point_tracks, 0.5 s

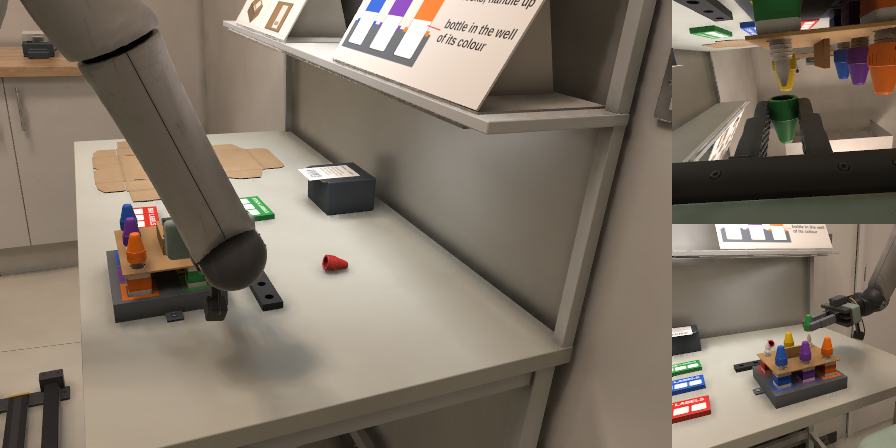R -200 -3 843, -38 -17 91, -92 10 -37, 25. Base. Camera 465, 5 -92 -39
0: (212.0, 236.6, 0.734)
1: (211.3, 219.1, 0.851)
2: (179.8, 222.4, 0.835)
base: (0.000, 0.000, 0.000)

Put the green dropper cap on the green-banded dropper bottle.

0: (210.6, 240.8, 0.737)
1: (206.7, 221.8, 0.852)
2: (181.9, 224.6, 0.839)
